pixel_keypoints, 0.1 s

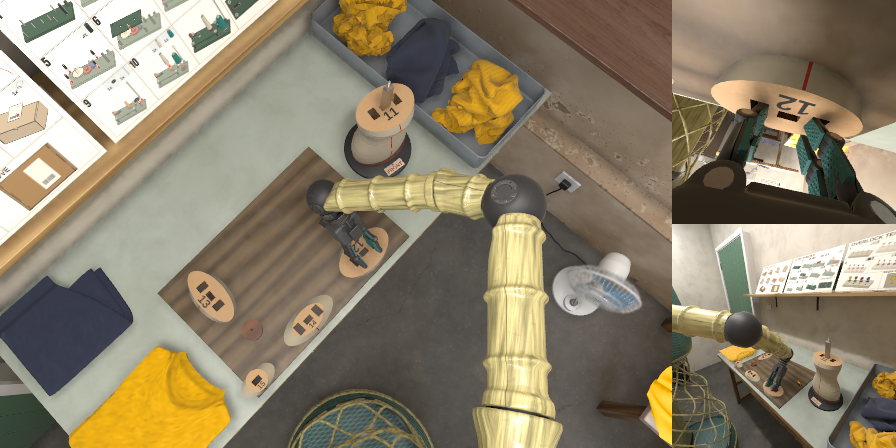R 82 78 1435, 49 63 60, 69 -71 17, 47. Base. Camera 1452, -1 -26 -97

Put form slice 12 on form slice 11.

R508500498522552499536530498 B500500500
